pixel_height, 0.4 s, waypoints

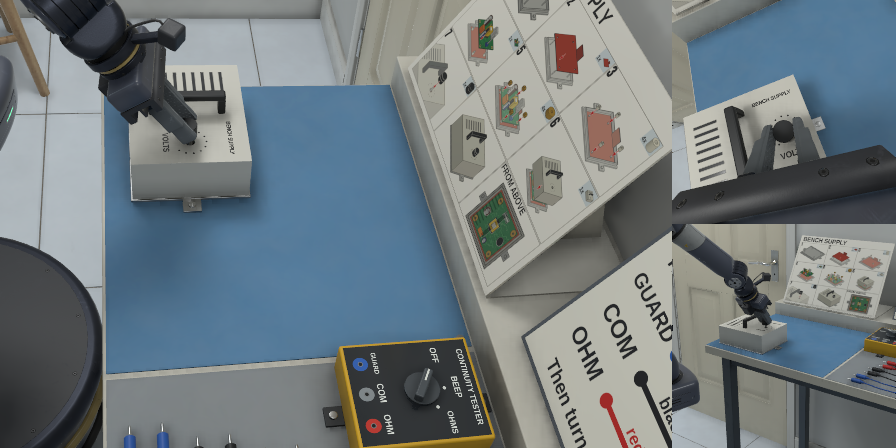R -90 785 842, 58 81 5, 9 0 -100, 24. Base. Camera 886, 10 74 66, 99 -13 0

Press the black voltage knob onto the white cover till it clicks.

R187128092500500500476 B500501500
